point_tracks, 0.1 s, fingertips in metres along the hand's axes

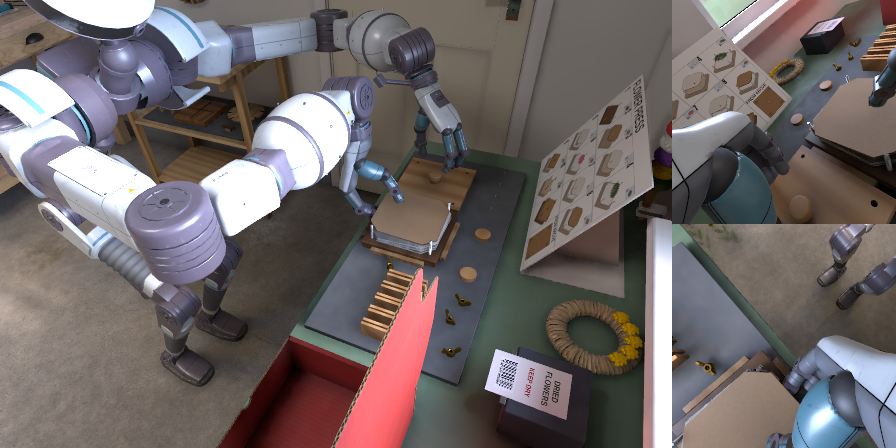R 117 -47 1021, 76 58 28, -62 53 57, 40, tips 22 33 152, 30 93 154, 6 93 153. L 241 -162 1106, 7 74 67, -62 -50 61, 62, tips 21 -17 153, 30 -99 155, 6 -99 154. Base. Camera 740, -7 -74 -67
0: (347.1, 168.7, 0.987)
1: (397.0, 194.3, 1.003)
2: (378.6, 209.3, 1.038)
3 thumb: (0.022, 0.033, 0.152)
4 index: (0.030, 0.093, 0.154)
5 middle: (0.006, 0.093, 0.153)
10: (438.9, 111.4, 1.026)
11: (422.1, 149.4, 1.131)
12: (447.7, 163.3, 1.082)
13 thumb: (0.021, -0.017, 0.153)
14 index: (0.030, -0.099, 0.155)
15 middle: (0.006, -0.099, 0.154)
base: (0.000, 0.000, 0.000)

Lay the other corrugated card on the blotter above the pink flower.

0: (344.6, 168.1, 0.989)
1: (396.2, 193.1, 1.005)
2: (370.6, 211.4, 1.050)
3 thumb: (0.022, 0.025, 0.153)
4 index: (0.030, 0.104, 0.154)
5 middle: (0.006, 0.109, 0.154)
10: (439.2, 111.7, 1.026)
11: (422.3, 149.6, 1.132)
12: (447.9, 163.5, 1.082)
14 index: (0.030, -0.100, 0.155)
15 middle: (0.006, -0.100, 0.154)
